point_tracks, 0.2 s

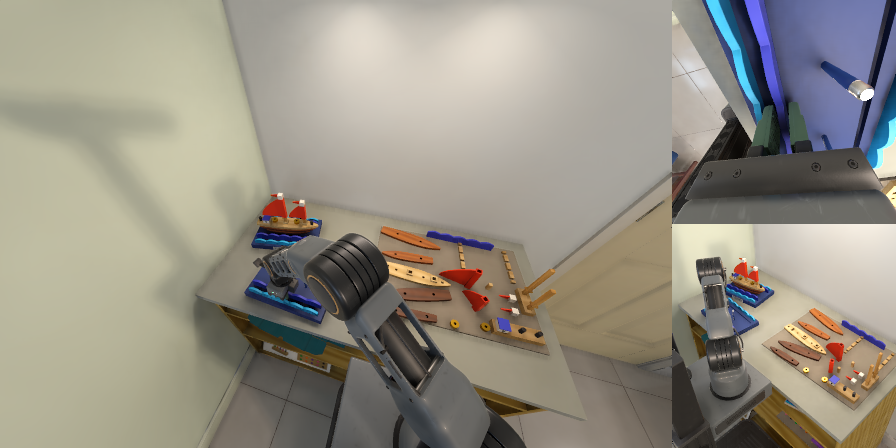R -174 229 761, -9 66 75, 35 -68 64, 15. Base. Camera 1555, 0 -70 -71
0: (280.5, 273.1, 0.672)
1: (281.1, 295.1, 0.750)
2: (286.2, 286.1, 0.773)
base: (0.000, 0.000, 0.000)

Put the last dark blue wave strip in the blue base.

0: (279.5, 267.6, 0.653)
1: (278.6, 293.6, 0.724)
2: (287.0, 279.0, 0.760)
